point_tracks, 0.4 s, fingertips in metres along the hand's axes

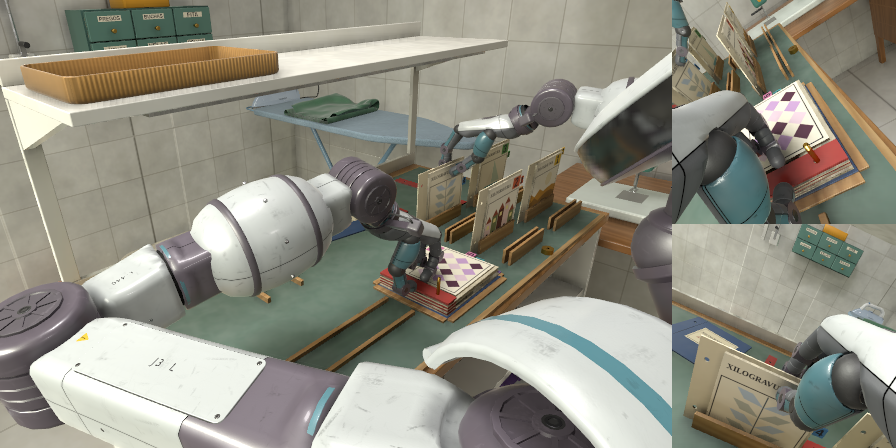R 284 -120 1127, -31 83 46, -68 -53 51, 0, tips 25 67 146, 29 86 155, 5 85 154. L 147 112 880, 7 90 42, -68 36 -64, 9, tips 24 -36 134, 27 -77 135, 9 -55 81. Base. Camera 519, -2 -90 -43
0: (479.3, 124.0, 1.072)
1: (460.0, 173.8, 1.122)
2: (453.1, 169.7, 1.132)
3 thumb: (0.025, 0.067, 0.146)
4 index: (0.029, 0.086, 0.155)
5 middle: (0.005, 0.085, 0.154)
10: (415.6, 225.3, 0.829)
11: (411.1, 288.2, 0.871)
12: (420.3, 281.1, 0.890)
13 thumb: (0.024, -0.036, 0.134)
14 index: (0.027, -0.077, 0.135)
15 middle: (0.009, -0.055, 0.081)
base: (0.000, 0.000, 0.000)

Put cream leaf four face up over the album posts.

0: (479.1, 124.2, 1.073)
1: (459.9, 174.0, 1.123)
2: (453.0, 169.9, 1.133)
3 thumb: (0.026, 0.076, 0.142)
4 index: (0.029, 0.069, 0.150)
5 middle: (0.006, 0.075, 0.150)
10: (415.6, 225.6, 0.830)
11: (410.8, 288.7, 0.871)
12: (420.4, 281.3, 0.890)
14 index: (0.027, -0.078, 0.135)
